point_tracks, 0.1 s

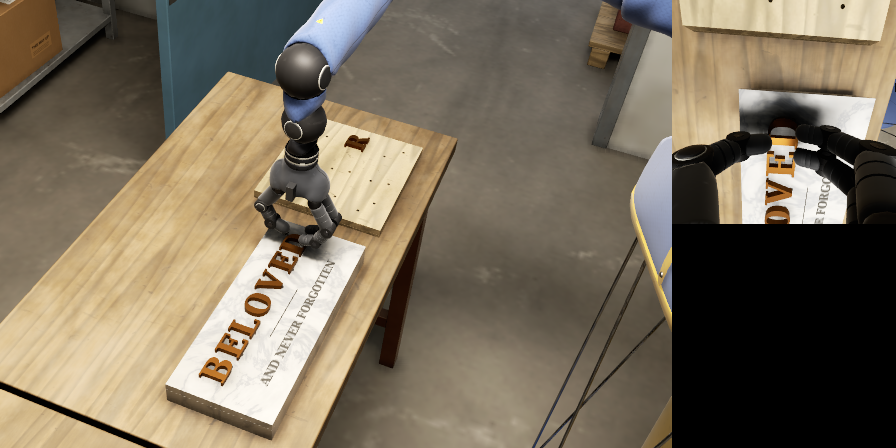R -76 20 1613, -8 74 67, 93 29 -21, 25, tips 0 -26 160, 15 22 160, -15 22 160. Base. Camera 1182, 8 -72 -69
0: (298.4, 184.9, 1.533)
1: (283.8, 230.1, 1.618)
2: (306.0, 237.2, 1.608)
3: (0.000, -0.026, 0.160)
4: (0.015, 0.022, 0.160)
5: (-0.015, 0.022, 0.160)
base: (0.000, 0.000, 0.000)

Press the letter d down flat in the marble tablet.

0: (306.4, 166.2, 1.513)
1: (279.0, 209.3, 1.599)
2: (319.3, 223.6, 1.585)
3: (0.000, -0.043, 0.171)
4: (0.015, 0.046, 0.177)
5: (-0.015, 0.046, 0.177)
